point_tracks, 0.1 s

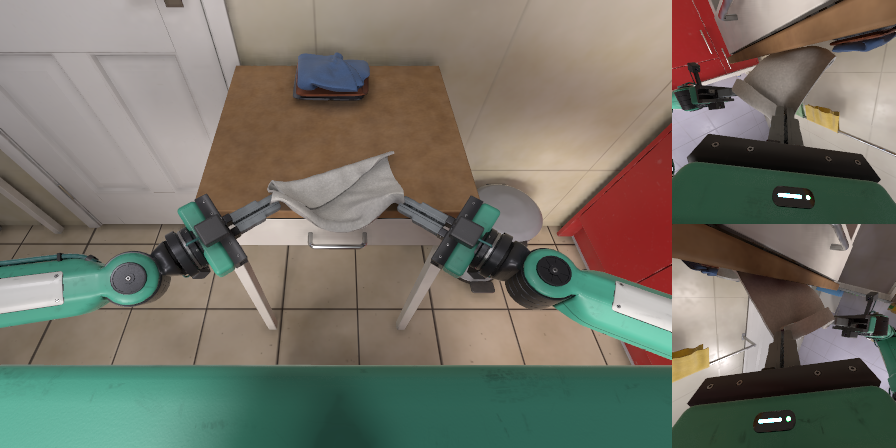R 113 -27 521, -80 -50 33, -55 83 -7, 3. L -103 -30 515, 80 -50 33, -55 -83 8, 2. Base. Head 0 56. Camera 1288, 0 -56 -83
0: (478.1, 245.3, 0.480)
1: (410.3, 200.0, 0.521)
2: (402.7, 211.8, 0.520)
10: (197.9, 244.0, 0.475)
11: (265.8, 198.2, 0.516)
12: (273.5, 210.0, 0.514)
base: (0.000, 0.000, 0.000)
head: (0.001, 0.977)

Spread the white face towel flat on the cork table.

0: (478.2, 245.2, 0.480)
1: (409.9, 200.7, 0.521)
2: (403.2, 211.2, 0.520)
10: (198.0, 243.9, 0.475)
11: (266.3, 198.8, 0.516)
12: (273.2, 209.4, 0.514)
head: (0.001, 0.976)
